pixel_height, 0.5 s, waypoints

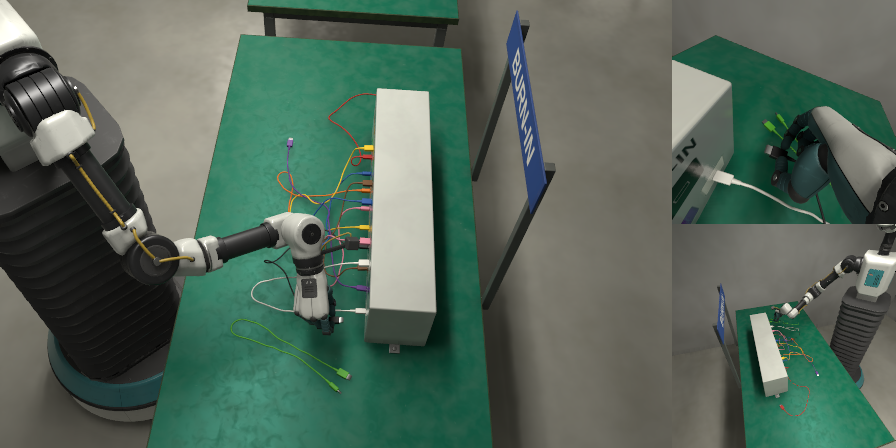R 29 1266 625, 32 95 -6, -13 -2 -99, 5, tips 18 32 107, 20 58 109, 6 46 63, -10 44 55, -22 42 51. Base. Camera 1344, 3 82 57, 100 -3 0

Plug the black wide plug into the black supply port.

R331341014503504504495t500507495i501488493m500499500r500500500l501500500 B500500500
